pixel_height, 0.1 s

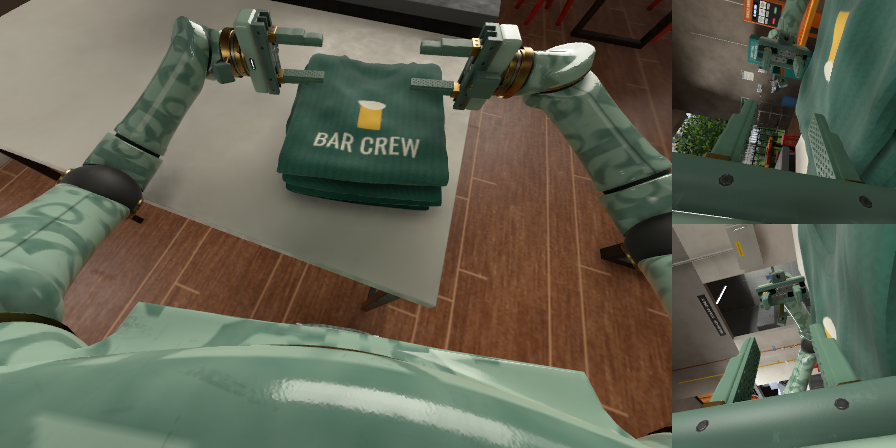R 146 238 397, -99 3 17, 3 100 0, 48. L -34 239 419, 100 1 -9, -1 100 1, 49. Base. Head 8 66. Camera 372, 0 91 41, 100 0 0

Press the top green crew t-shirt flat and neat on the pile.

R420070123500500500500 L317062124500500500500 B500500500
